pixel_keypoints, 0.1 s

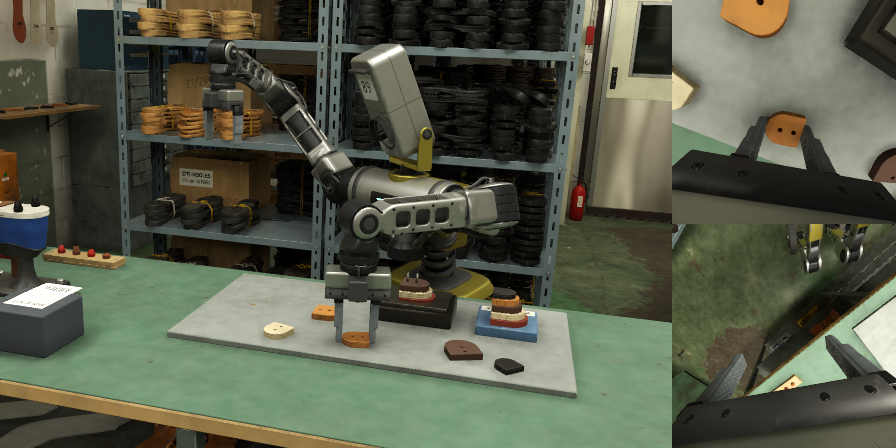R -284 -216 1766, -4 97 24, 70 20 -69, 110. L 34 194 1234, -3 97 24, 100 4 -1, 47. Base. Camera 512, 4 -97 -24

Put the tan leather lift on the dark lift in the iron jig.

R387298500 L521566500534664500503662500 B500500500
